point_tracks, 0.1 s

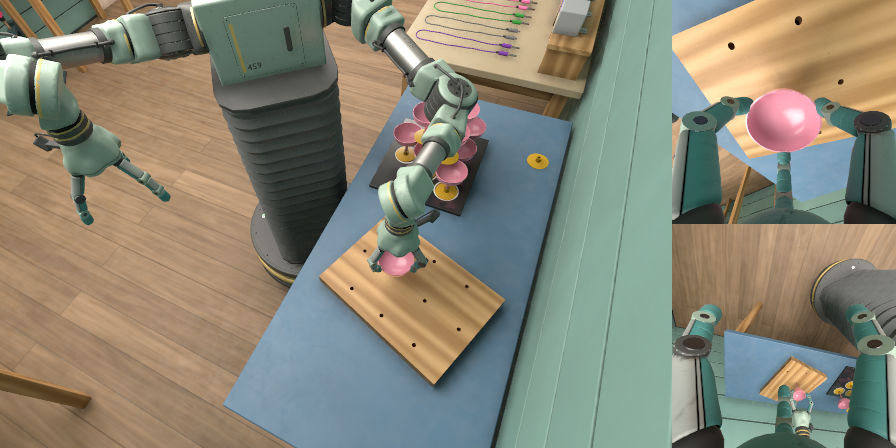R -403 -64 751, 8 54 84, 66 -66 36, 142, tips 0 -82 147, 71 41 147, -71 41 147. L 141 82 925, 8 54 84, 84 42 -35, 76, tips 0 45 146, 40 -23 146, -40 -23 146. Base. Camera 952, -8 -54 -84
0: (85.7, 145.2, 0.650)
1: (86.4, 216.9, 0.722)
2: (159.0, 163.7, 0.780)
3: (0.000, -0.082, 0.147)
4: (0.071, 0.041, 0.147)
5: (-0.071, 0.041, 0.147)
10: (397.6, 231.2, 0.824)
11: (413.1, 267.0, 0.908)
12: (377.0, 248.7, 0.942)
13: (0.000, 0.045, 0.146)
14: (0.040, -0.023, 0.146)
15: (-0.040, -0.023, 0.146)
base: (0.000, 0.000, 0.000)

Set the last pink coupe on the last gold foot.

0: (85.7, 145.1, 0.650)
1: (86.2, 216.8, 0.722)
2: (158.9, 163.7, 0.780)
10: (407.8, 215.7, 0.804)
11: (420.2, 251.5, 0.892)
12: (387.9, 237.5, 0.918)
13: (0.000, 0.033, 0.144)
14: (0.023, -0.013, 0.143)
15: (-0.023, -0.013, 0.142)
